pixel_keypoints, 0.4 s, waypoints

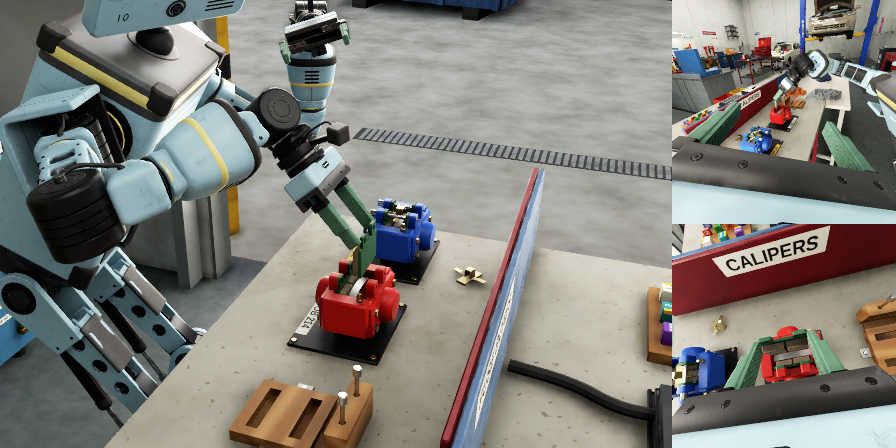R 34 8 1128, 62 77 14, -34 42 -84, 60. L -39 -344 1485, 8 51 -85, -95 28 9, 110. Base. Camera 1573, 0 -89 -45

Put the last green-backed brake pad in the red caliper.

R473431505530510502516540510 L476209500 B500500500
